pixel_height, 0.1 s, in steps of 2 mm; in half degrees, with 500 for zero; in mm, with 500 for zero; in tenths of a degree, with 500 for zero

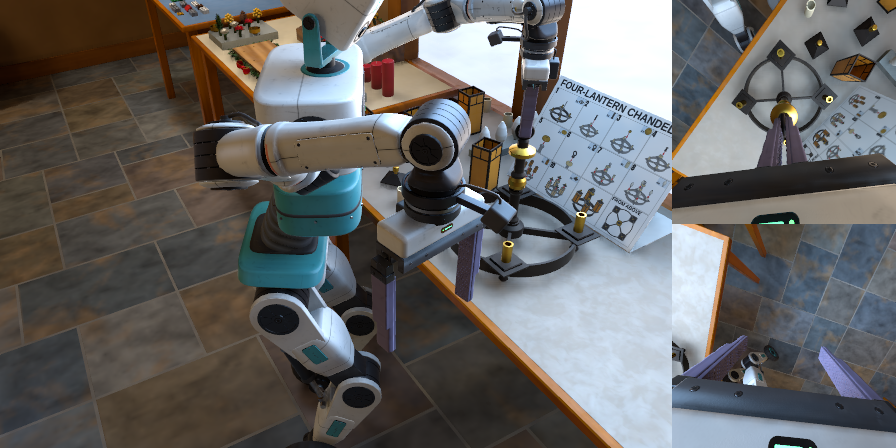R 89 557 562, 0 100 0, -80 0 -61, 128. L 378 619 1171, 0 100 0, 23 0 97, 7. Base. Camera 1701, -3 59 81, 100 5 0

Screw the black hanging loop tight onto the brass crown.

R426313572 L525128541500541500540 B500500500
